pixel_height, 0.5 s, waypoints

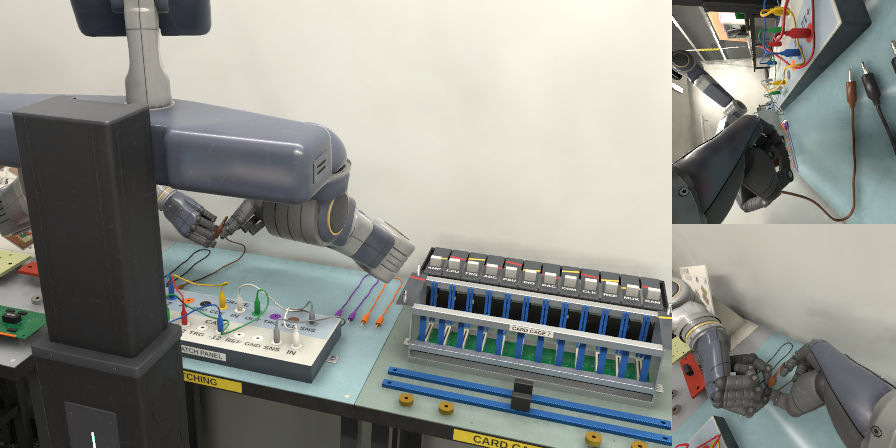R -241 665 1514, -74 64 -20, -13 16 98, 13, tips 15 27 124, 15 66 125, 6 43 74, -10 41 66, -21 39 59. L -261 687 1505, 75 61 27, -33 0 94, 0, tips 18 -39 106, 20 -51 108, 7 -45 63, -11 -43 57, -22 -42 52. Base. Camera 787, 0 39 92, 100 -1 0

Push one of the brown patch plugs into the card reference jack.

R220229126500500500499t500500500i500500500m500500500r500500500l499500499 L216241100500500500500t501493496i501508495m500500500r500500500l500500500
